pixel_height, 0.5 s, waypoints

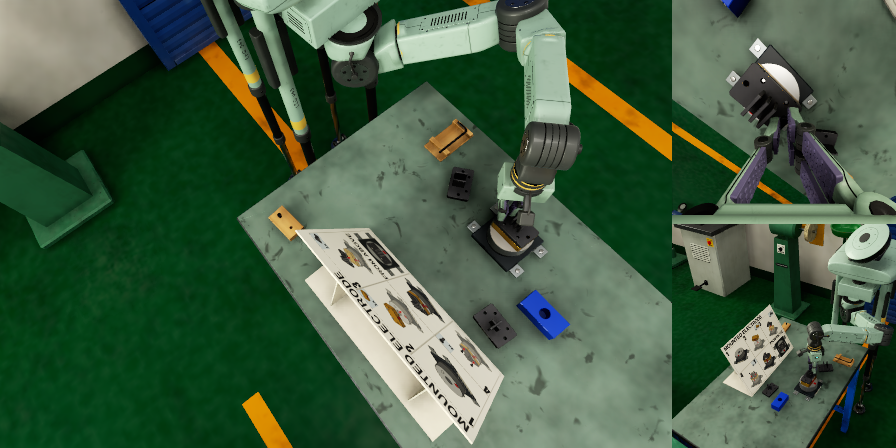R 256 843 341, 1 100 0, -99 1 16, 8. Base. Camera 949, -11 93 36, 99 12 0

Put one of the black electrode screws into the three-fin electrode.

R506208104501500501515 B500500500
